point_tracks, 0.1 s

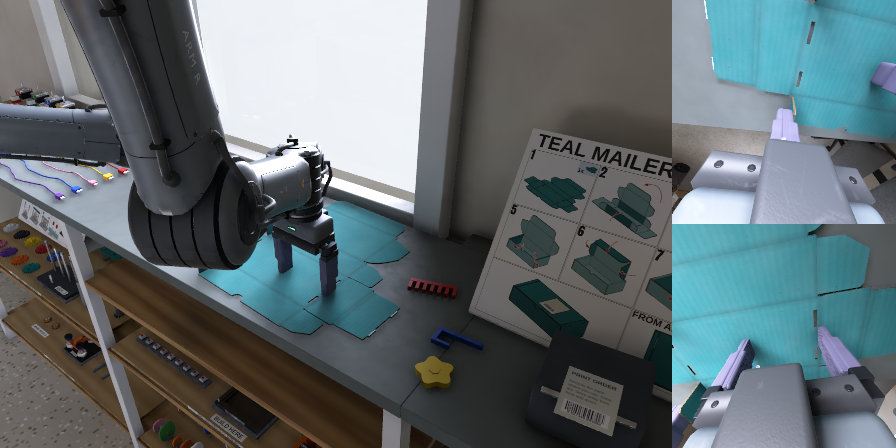R -51 88 918, 2 85 52, 76 32 -56, 92. L -233 32 951, 2 86 52, 75 33 -58, 0. Base. Camera 565, -2 -86 -52
0: (301.4, 214.2, 0.856)
1: (282.5, 262.3, 0.950)
2: (329.9, 286.7, 0.887)
10: (194.4, 180.6, 0.889)
11: (208.1, 242.8, 0.945)
12: (201.3, 238.8, 0.957)
base: (0.000, 0.000, 0.000)

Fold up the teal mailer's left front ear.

0: (298.8, 220.5, 0.859)
1: (279.8, 267.8, 0.953)
2: (327.6, 292.9, 0.888)
10: (201.0, 188.0, 0.881)
11: (214.4, 250.3, 0.937)
12: (207.6, 246.2, 0.949)
